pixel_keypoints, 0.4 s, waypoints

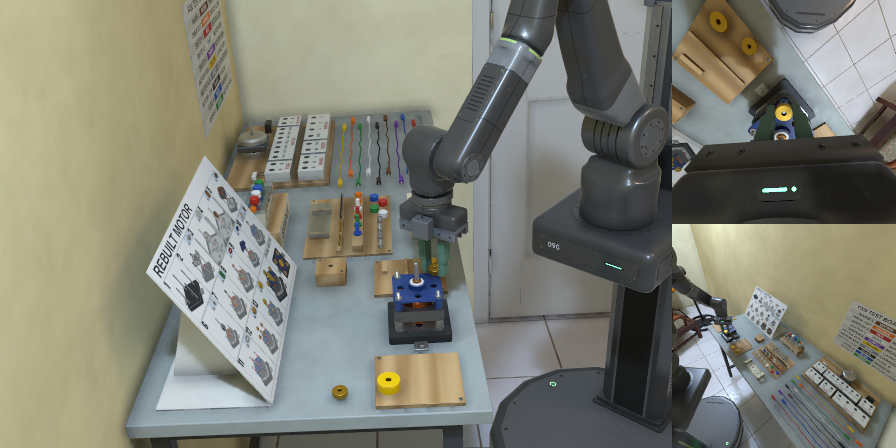R 176 75 1357, 9 88 47, 79 23 -57, 24. Base. Camera 826, -9 -88 -47

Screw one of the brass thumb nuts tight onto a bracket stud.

R595473500581561497614563504 B500500500
